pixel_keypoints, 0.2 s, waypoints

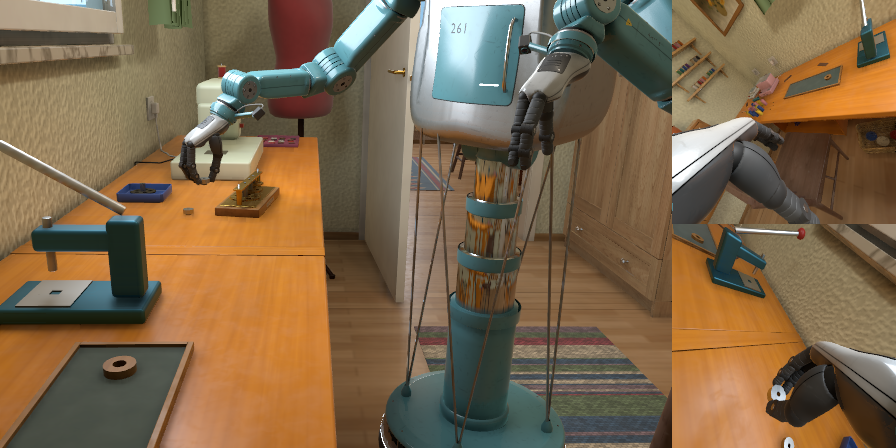R -298 -105 1356, -2 96 29, -82 15 -55, 18, tips 16 29 124, 24 62 126, 7 62 126. L 276 -100 843, -2 96 29, 60 -22 77, 96, tips 15 12 123, 21 -106 124, 4 -106 125. Base. Camera 413, 2 -96 -29

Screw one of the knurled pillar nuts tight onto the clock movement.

R382345532386420531381424531t501513497i498493498m500494498 L705260501709385500679399500 B500500500
